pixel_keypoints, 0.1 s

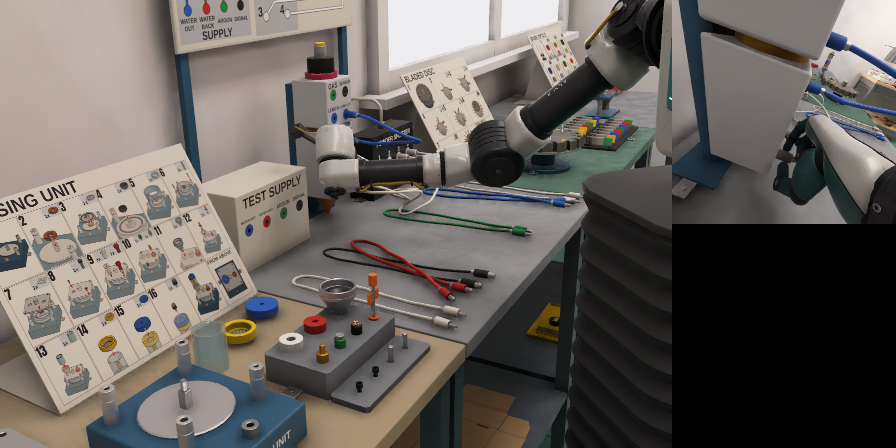R 15 -71 1591, -14 73 67, 55 -50 67, 8, tips 15 30 106, 18 62 108, 7 45 63, -10 43 56, -22 42 51. Base. Camera 548, -4 -94 -34

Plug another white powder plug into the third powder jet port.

R515381495502451493511440496t501496500i499506499m500498508r500498505l501498505 B500500500
